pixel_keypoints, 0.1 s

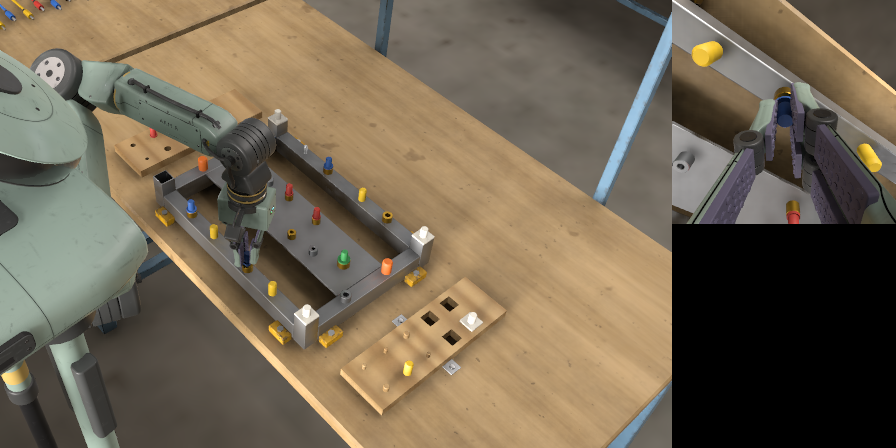R -153 50 1390, -7 68 73, -97 -21 10, 9. Base. Camera 1146, 6 -68 -73

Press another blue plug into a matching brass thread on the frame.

R411480509418552508407549508
